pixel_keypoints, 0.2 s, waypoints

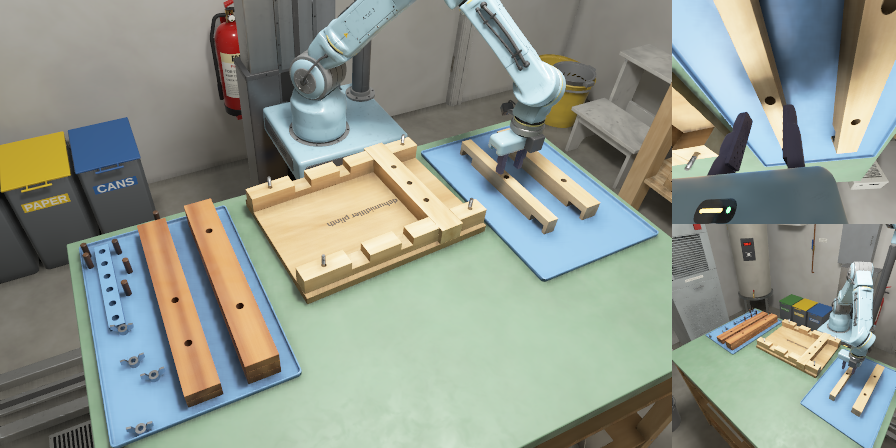R 402 -136 1218, -1 72 69, 91 -29 31, 38. Base. Camera 821, 0 -72 -69

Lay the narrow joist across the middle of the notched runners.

R688357518664429517685419517 B500501500
